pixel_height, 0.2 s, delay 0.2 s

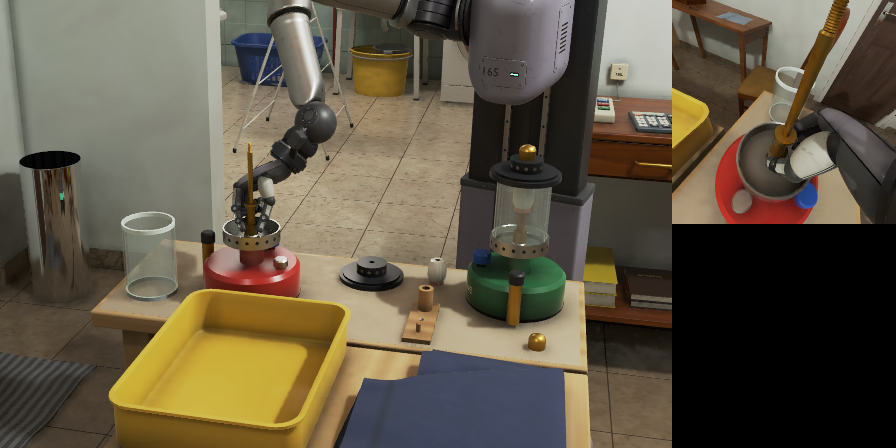R -130 597 1482, -4 84 -54, -96 12 25, 6, tips 10 25 104, 16 50 105, 5 36 59, -9 34 53. Base. Camera 720, 1 37 93, 100 -2 0

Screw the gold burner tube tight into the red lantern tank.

R250224122500500500494t507523491i501478490m500500496r500500498 B500500500
